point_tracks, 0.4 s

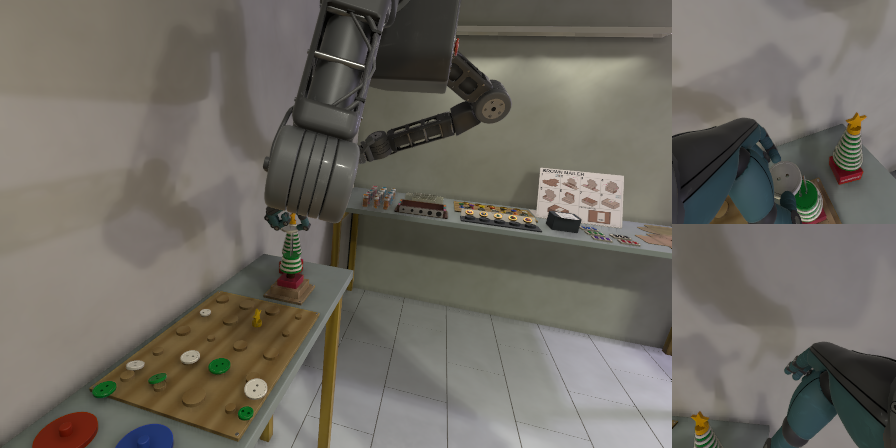R -44 -145 1164, -49 85 -17, -84 -42 34, 96, tips 15 -12 123, 21 106 124, 4 106 125, -13 107 122. L -119 18 914, 11 81 57, 97 4 -25, 24, tips 17 -20 107, 17 -74 107, 6 -44 63, -10 -42 56. Base. Camera 479, 7 -95 -30
0: (339.6, 149.3, 1.185)
1: (336.5, 185.7, 1.144)
2: (307.4, 172.5, 1.184)
3: (0.015, -0.012, 0.123)
4: (0.021, 0.106, 0.124)
5: (0.004, 0.106, 0.125)
6: (-0.013, 0.107, 0.122)
10: (279.6, 189.7, 0.845)
11: (297.1, 230.2, 0.908)
12: (281.1, 229.4, 0.919)
13: (0.017, -0.020, 0.107)
14: (0.017, -0.074, 0.107)
15: (0.006, -0.044, 0.063)
16: (-0.010, -0.042, 0.056)
base: (0.000, 0.000, 0.000)

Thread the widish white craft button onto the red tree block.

0: (339.6, 149.4, 1.185)
1: (336.6, 185.8, 1.144)
2: (307.4, 172.6, 1.184)
10: (280.8, 192.3, 0.861)
11: (296.5, 231.0, 0.928)
12: (286.2, 230.4, 0.937)
13: (0.017, -0.031, 0.104)
14: (0.018, -0.064, 0.104)
16: (-0.010, -0.042, 0.057)
